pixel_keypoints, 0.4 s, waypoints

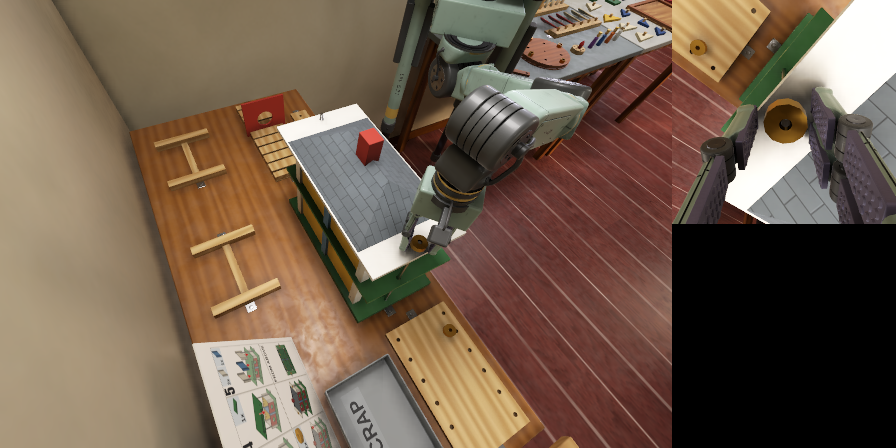R 149 29 552, -8 54 84, -93 -34 14, 37. Base. Camera 771, 7 -54 -84

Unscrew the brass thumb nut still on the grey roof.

R609461500591545481577503519 B500500500
